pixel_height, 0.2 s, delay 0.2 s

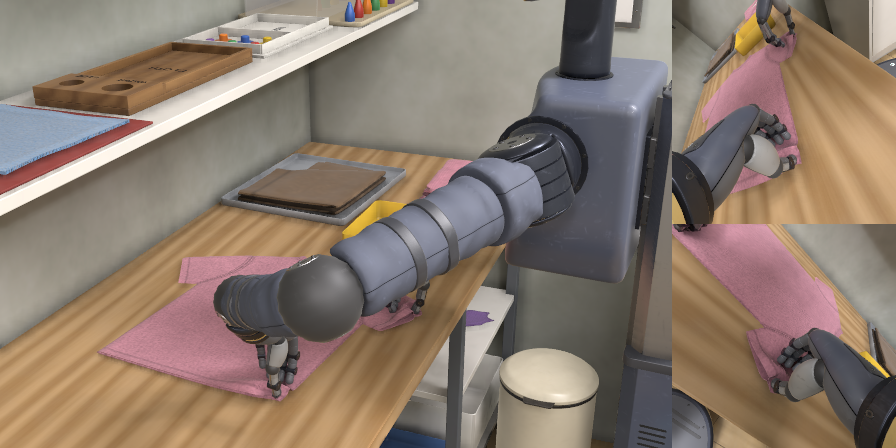R 111 782 1467, 0 100 0, -96 0 27, 26, tips 15 25 125, 21 66 126, 4 66 125, -12 65 122, -28 68 110. L -99 782 1217, 0 100 0, -32 0 -95, 25, tips 15 -25 124, 21 -65 126, 4 -64 125, -12 -65 122, -28 -71 110. Base. Camera 798, -1 39 92, 100 2 0

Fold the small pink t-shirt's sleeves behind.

R399306012500500500484t501508500i500489500m500492500r500491500l500491500 L282380013500500500485t500492500i500509500m500508500r500508500l500509500
